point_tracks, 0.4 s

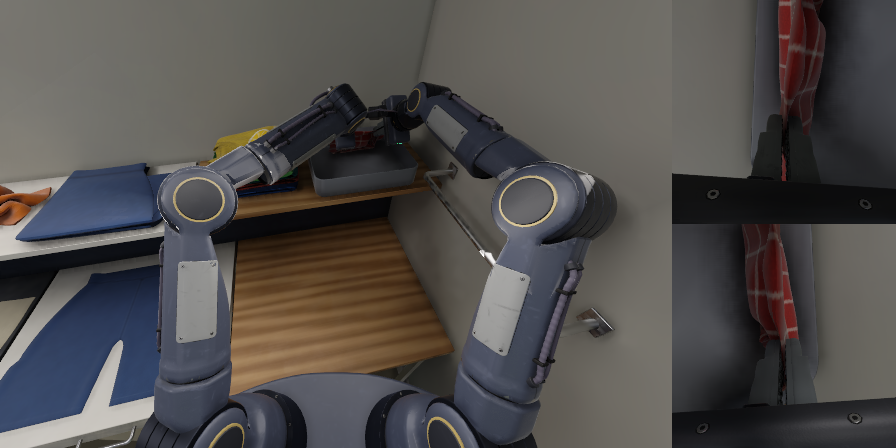R 123 -272 708, -31 -11 95, -13 -98 -15, 3. L 18 -258 693, 0 -15 99, 13 98 15, 3. Base. Head 0 47. Camera 1606, 0 -68 -73
0: (400.1, 117.5, 0.595)
1: (377.5, 134.1, 0.710)
2: (376.7, 126.0, 0.706)
10: (342.5, 122.3, 0.574)
11: (341.9, 137.3, 0.695)
12: (340.9, 129.0, 0.691)
base: (0.000, 0.000, 0.000)
head: (0.002, 0.821)

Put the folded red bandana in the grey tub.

0: (400.7, 118.4, 0.593)
1: (378.4, 137.6, 0.709)
2: (377.5, 130.5, 0.707)
10: (343.0, 123.4, 0.573)
11: (342.7, 141.2, 0.693)
12: (341.7, 134.0, 0.692)
